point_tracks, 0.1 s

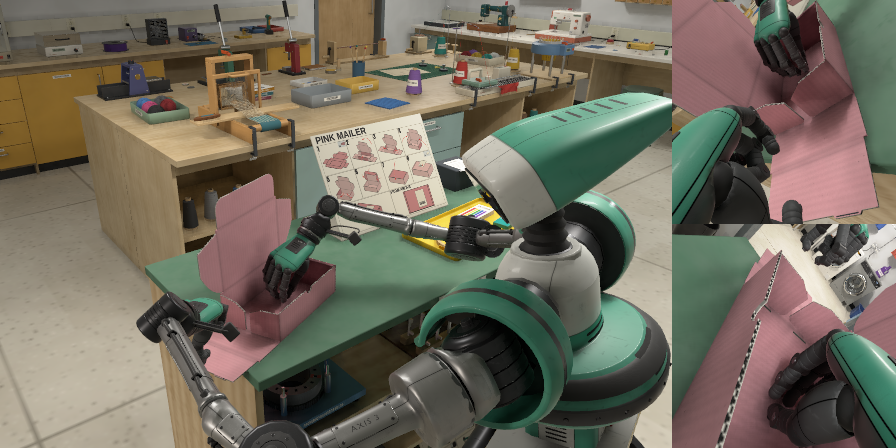R -116 162 1330, -25 89 39, -57 19 -80, 3, tips 15 39 124, 21 56 126, 4 57 125, -12 57 122, -28 59 110. L -233 227 1106, -2 75 66, -24 64 -73, 29, tips 16 -16 107, 17 -77 108, 6 -43 74, -10 -40 66, -21 -39 60. Base. Camera 734, 0 -90 -43
0: (295.9, 248.1, 1.283)
1: (287.3, 292.4, 1.339)
2: (280.9, 295.3, 1.321)
3: (0.015, 0.039, 0.124)
4: (0.021, 0.056, 0.126)
5: (0.004, 0.057, 0.125)
6: (-0.012, 0.057, 0.122)
7: (-0.028, 0.059, 0.110)
10: (204.5, 300.8, 1.027)
11: (207.1, 353.1, 1.088)
12: (217.3, 332.7, 1.124)
13: (0.016, -0.016, 0.107)
14: (0.017, -0.077, 0.108)
15: (0.006, -0.043, 0.074)
16: (-0.010, -0.040, 0.066)
17: (-0.021, -0.039, 0.060)
base: (0.000, 0.000, 0.000)

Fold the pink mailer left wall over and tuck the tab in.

0: (296.1, 254.3, 1.295)
1: (292.1, 296.5, 1.361)
2: (278.4, 303.0, 1.322)
3: (0.020, 0.012, 0.128)
4: (0.021, 0.057, 0.125)
5: (0.004, 0.056, 0.124)
10: (199.9, 303.5, 1.044)
11: (202.8, 360.5, 1.091)
12: (210.5, 341.7, 1.132)
14: (0.017, -0.078, 0.108)
15: (0.006, -0.044, 0.074)
17: (-0.021, -0.040, 0.060)
